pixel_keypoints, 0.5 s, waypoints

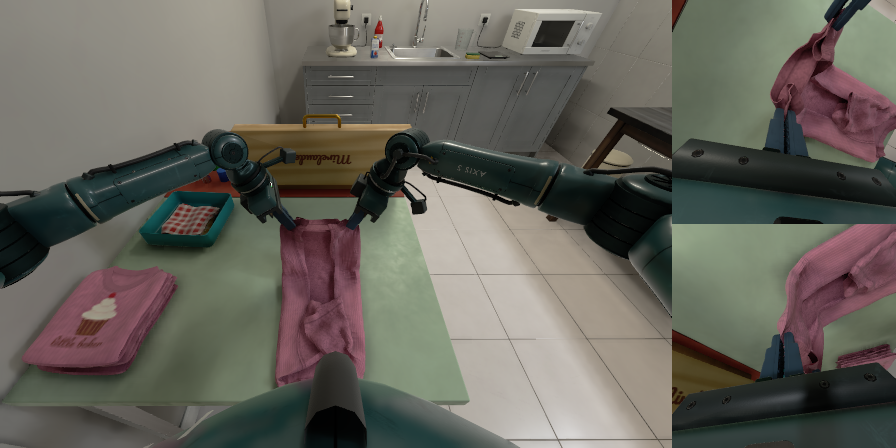R 38 -4 589, -40 60 69, -26 65 -71, 4. L -107 -4 590, 40 59 70, 27 66 -71, 3. Base. Head 0 43. Camera 1349, 0 -73 -68

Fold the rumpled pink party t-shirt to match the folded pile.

R547442393518501399517509405 L413441393448513396449497408 B500500500
